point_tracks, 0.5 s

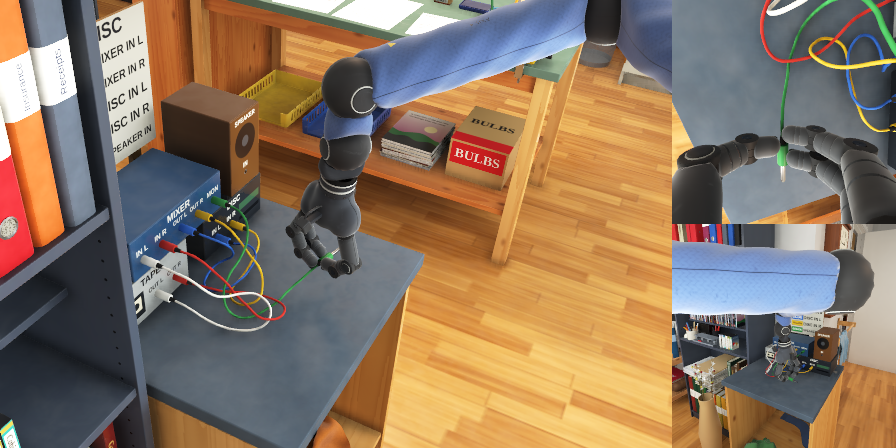R -29 69 1281, -17 71 68, -72 -56 41, 4, tips 0 -16 159, 15 7 160, -15 14 160. Base. Camera 873, 7 -80 -60
0: (329.6, 212.7, 1.200)
1: (323.6, 265.5, 1.277)
2: (314.0, 257.8, 1.286)
3: (0.000, -0.016, 0.159)
4: (0.015, 0.007, 0.160)
5: (-0.015, 0.014, 0.160)
base: (0.000, 0.000, 0.000)

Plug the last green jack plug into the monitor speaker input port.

0: (323.0, 183.0, 1.210)
1: (312.1, 231.5, 1.295)
2: (301.5, 228.0, 1.294)
3: (0.000, -0.009, 0.156)
4: (0.015, 0.000, 0.157)
5: (-0.015, 0.008, 0.157)
